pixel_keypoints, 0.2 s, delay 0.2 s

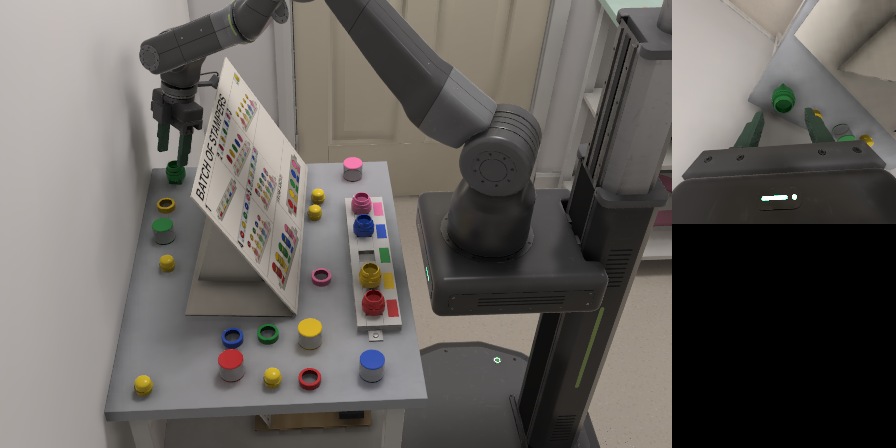R -330 -144 1594, -19 84 50, 68 48 -55, 58. Base. Camera 1013, 0 -75 -66

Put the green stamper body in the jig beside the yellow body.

R345326510328394509350419510 B500500500
